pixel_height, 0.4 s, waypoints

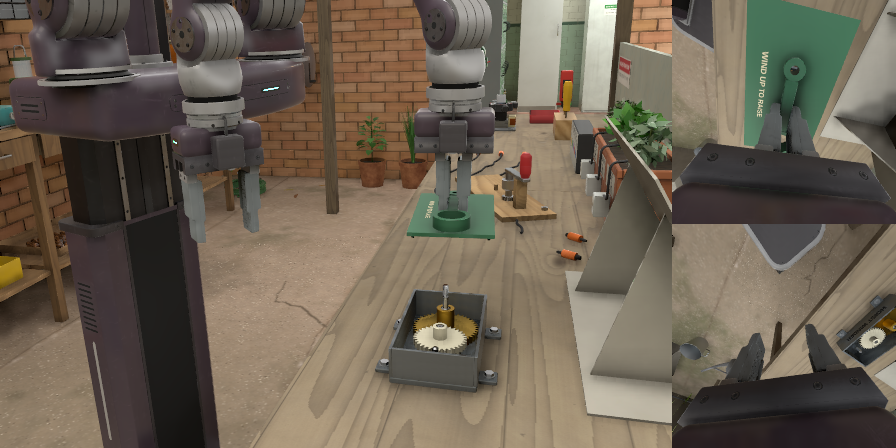R -144 226 730, -1 100 1, 87 0 49, 57. L 142 228 783, 0 100 1, 97 0 -22, 13. Base. Camera 416, -1 30 95, 100 4 0

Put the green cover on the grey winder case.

R224225189 L439272119499506500487 B500500500
